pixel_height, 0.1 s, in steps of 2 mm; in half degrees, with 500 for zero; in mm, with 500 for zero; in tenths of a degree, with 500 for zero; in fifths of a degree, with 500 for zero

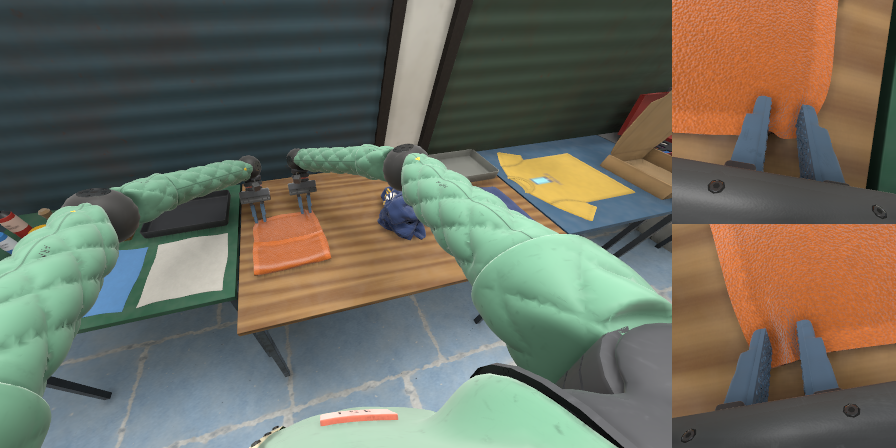R -124 688 733, 14 81 -56, -97 0 -24, 22. L -303 687 679, 14 82 -56, -97 0 -25, 22. Base. Head -14 46. Camera 1506, 0 72 69, 100 0 0

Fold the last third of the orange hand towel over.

R304210408500500500496 L260219409500500500496 B500500500
